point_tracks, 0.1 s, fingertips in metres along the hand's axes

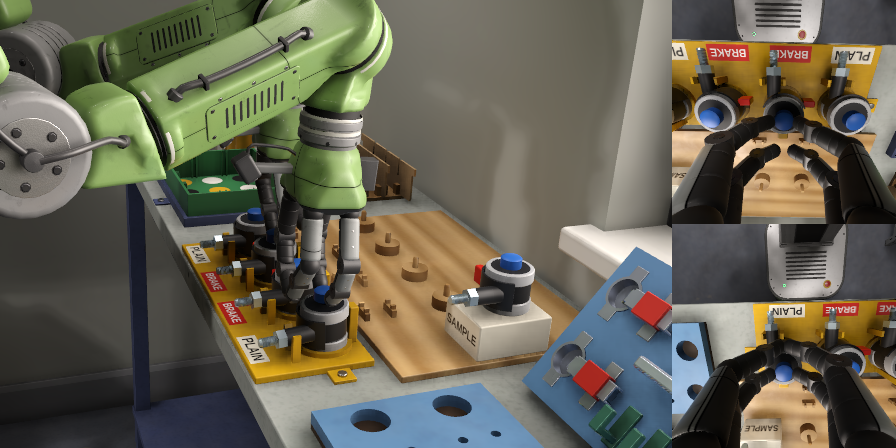R -27 62 879, -13 94 32, -36 -35 87, 0, tips 18 -6 146, 18 7 146, -18 17 146, -18 -18 146. L -54 2 1037, 1 92 38, -35 -35 87, 18, tips 18 16 147, 18 -18 147, -18 -11 145, -18 12 145. Base. Camera 442, 5 -93 -36
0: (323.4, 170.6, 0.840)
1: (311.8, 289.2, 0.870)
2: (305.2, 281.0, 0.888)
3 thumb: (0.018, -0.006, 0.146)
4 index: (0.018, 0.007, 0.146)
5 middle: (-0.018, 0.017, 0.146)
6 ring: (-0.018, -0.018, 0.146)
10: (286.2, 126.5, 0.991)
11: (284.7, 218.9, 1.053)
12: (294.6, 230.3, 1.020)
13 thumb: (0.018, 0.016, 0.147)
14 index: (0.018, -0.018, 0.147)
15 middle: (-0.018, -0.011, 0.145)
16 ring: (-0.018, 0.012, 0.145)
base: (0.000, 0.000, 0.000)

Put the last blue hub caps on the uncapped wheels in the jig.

0: (323.1, 173.9, 0.841)
1: (311.6, 292.2, 0.871)
2: (305.0, 284.0, 0.888)
3 thumb: (0.018, -0.004, 0.145)
4 index: (0.018, 0.003, 0.144)
5 middle: (-0.018, 0.012, 0.145)
6 ring: (-0.018, -0.013, 0.145)
10: (286.6, 128.9, 0.992)
11: (287.1, 223.3, 1.047)
12: (293.1, 230.2, 1.028)
13 thumb: (0.018, 0.012, 0.145)
14 index: (0.018, -0.011, 0.145)
15 middle: (-0.018, -0.012, 0.145)
